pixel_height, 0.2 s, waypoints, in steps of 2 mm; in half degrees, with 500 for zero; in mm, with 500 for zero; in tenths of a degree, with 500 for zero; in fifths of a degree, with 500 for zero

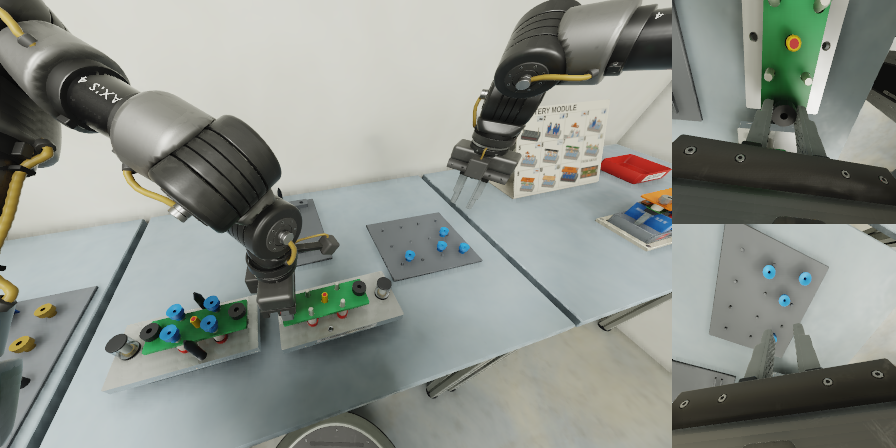R 290 308 411, 0 100 0, 77 0 -64, 24. L -89 390 199, 0 100 0, 15 0 -99, 27. Base. Head 1 43. Camera 1352, 0 68 73, 100 0 0

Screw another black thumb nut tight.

R462199522 L287304481500557500474 E499500
